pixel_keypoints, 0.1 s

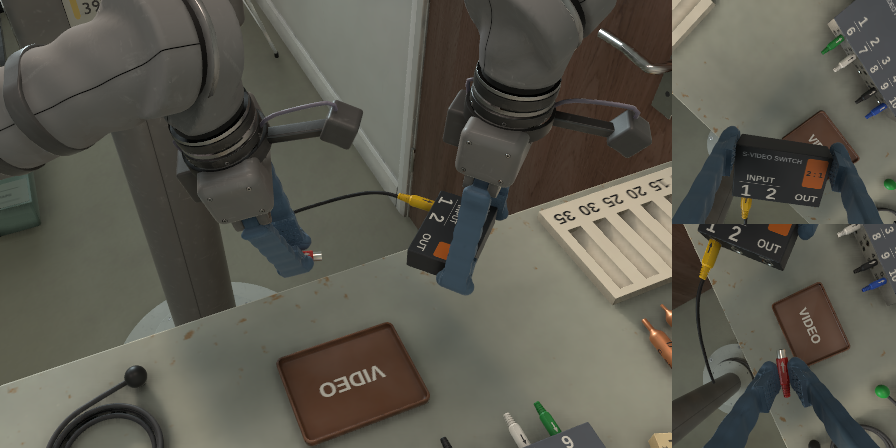R -41 26 626, 27 57 78, 11 78 -61, 9. L 133 15 635, -2 67 74, -45 66 -60, 89. Camera 666, -1 -68 -73

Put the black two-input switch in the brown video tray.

R408397511456500509455532515 L629386502603587501609472501
